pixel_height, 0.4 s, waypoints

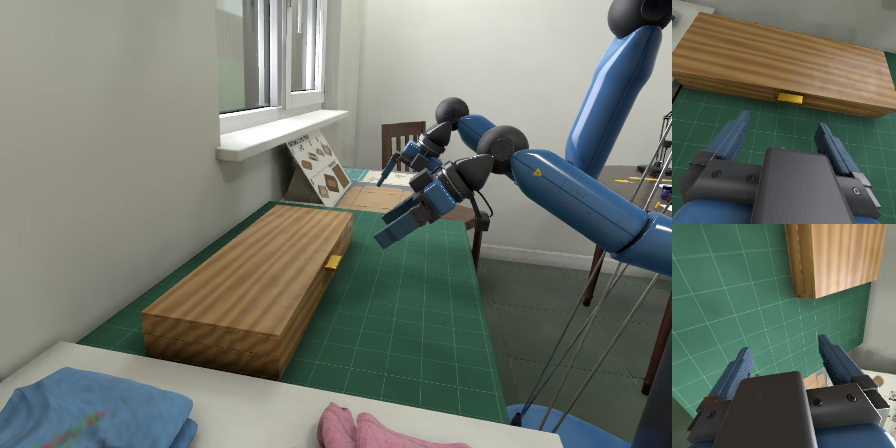R 168 267 1032, -46 88 9, -86 -47 19, 94. L 102 246 703, -72 67 17, 23 0 97, 94. Base. Camera 391, 1 33 95, 100 -4 0

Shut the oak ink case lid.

done
